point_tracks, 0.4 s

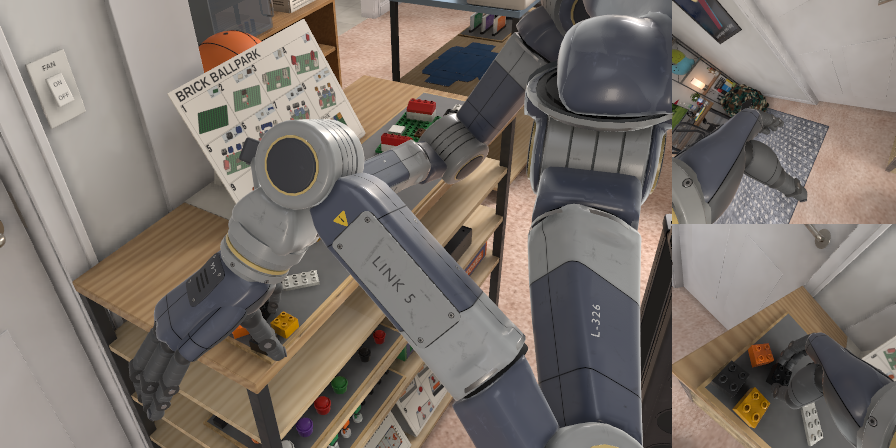R -126 133 1049, 9 79 61, -92 -16 35, 26, tips 15 27 124, 24 68 125, 6 67 125, -10 40 59, -21 40 53. L -113 137 599, 8 79 60, 95 -26 20, 96, tips 15 12 123, 21 -106 124, 4 -106 125, -13 -107 122, -28 -104 102. Base. Camera 755, -9 -79 -60
0: (247.0, 247.5, 0.977)
1: (271.8, 305.8, 1.041)
2: (247.3, 300.0, 1.057)
3: (0.015, 0.027, 0.124)
4: (0.024, 0.068, 0.125)
5: (0.006, 0.067, 0.125)
6: (-0.010, 0.040, 0.059)
7: (-0.021, 0.040, 0.053)
10: (186.7, 273.2, 0.526)
11: (274.4, 349.2, 0.611)
12: (154.1, 386.1, 0.587)
13: (0.015, 0.012, 0.123)
14: (0.021, -0.106, 0.124)
15: (0.004, -0.106, 0.125)
16: (-0.013, -0.107, 0.122)
17: (-0.028, -0.104, 0.102)
base: (0.000, 0.000, 0.000)

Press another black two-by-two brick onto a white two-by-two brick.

0: (250.8, 217.7, 0.962)
1: (271.6, 277.8, 1.030)
2: (254.7, 274.1, 1.041)
3: (0.017, 0.049, 0.116)
4: (0.023, 0.056, 0.122)
5: (0.005, 0.055, 0.120)
6: (-0.010, 0.041, 0.056)
7: (-0.021, 0.041, 0.052)
10: (186.6, 273.3, 0.526)
11: (274.3, 349.4, 0.610)
12: (153.9, 386.3, 0.587)
